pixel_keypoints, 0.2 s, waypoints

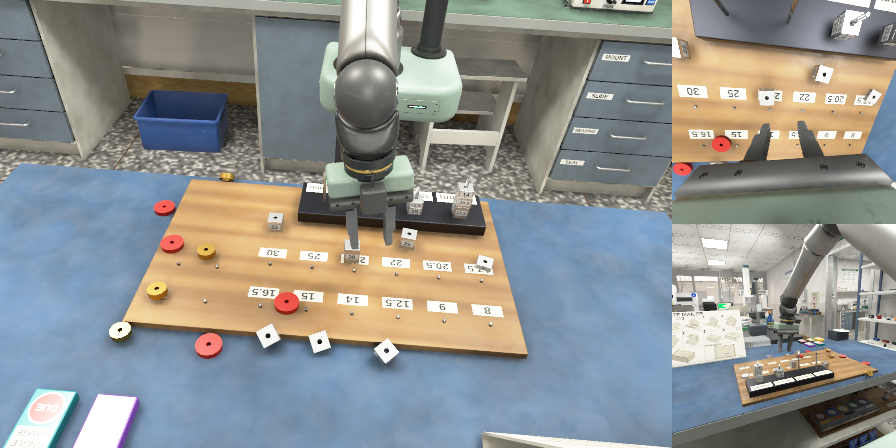R 51 19 732, 7 77 64, 99 -12 3, 38. Base. Camera 579, 5 -76 -65

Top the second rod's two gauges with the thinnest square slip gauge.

R505444451494556453535543455 B500500500
